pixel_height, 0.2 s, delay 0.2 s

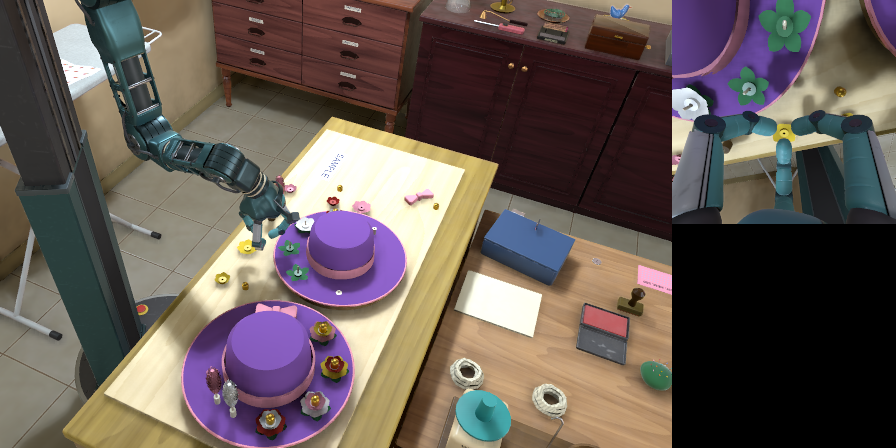R -117 921 940, 1 100 -1, -93 0 -37, 20, tips 0 -18 137, 16 9 137, -16 9 137. Base. Camera 1001, 4 68 74, 100 -5 0

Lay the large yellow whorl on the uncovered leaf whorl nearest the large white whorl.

R249235062500468500501t500500500i500500500m500500500 B500500500
